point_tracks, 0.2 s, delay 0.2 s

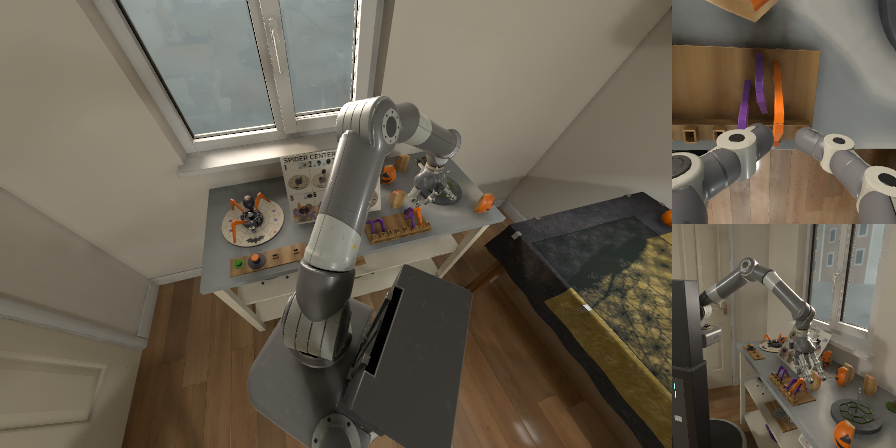R 359 -93 939, 8 58 81, 96 -26 9, 16, tips 0 -20 175, 30 125 157, 0 19 178, -30 123 159. Base. Head -63 53. Camera 829, 0 -60 -80
0: (428.7, 179.5, 0.842)
1: (417.3, 201.8, 0.938)
2: (425.3, 199.7, 0.941)
3: (0.000, -0.020, 0.175)
4: (0.030, 0.125, 0.157)
5: (0.000, 0.019, 0.178)
6: (-0.030, 0.123, 0.159)
base: (0.000, 0.000, 0.000)
head: (-1.102, 0.924)

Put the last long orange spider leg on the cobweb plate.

0: (427.8, 180.8, 0.849)
1: (416.5, 202.9, 0.944)
2: (424.4, 200.7, 0.948)
6: (-0.030, 0.125, 0.157)
head: (-1.101, 0.924)
